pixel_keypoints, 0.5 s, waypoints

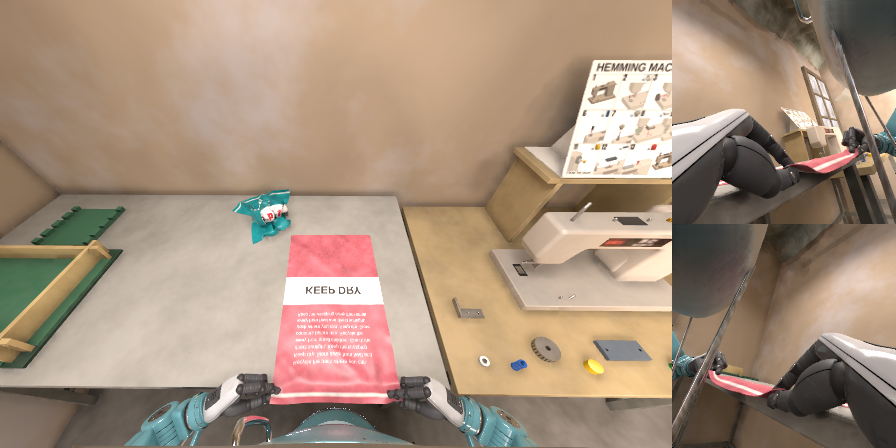R 129 382 499, -90 22 38, -31 -93 -20, 0, tips 15 40 125, 17 51 126, 7 44 64. L -140 378 501, 90 23 37, -32 92 21, 0, tips 16 -40 123, 16 -55 125, 7 -44 66. Base. Head 0 46. Camera 610, 0 -70 -72

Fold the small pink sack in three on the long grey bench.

R613720475559736476555722486t501516494i502487495m500501499 L379714474434733476438720485t500496499i500504499m500499500 B500500500 E501500
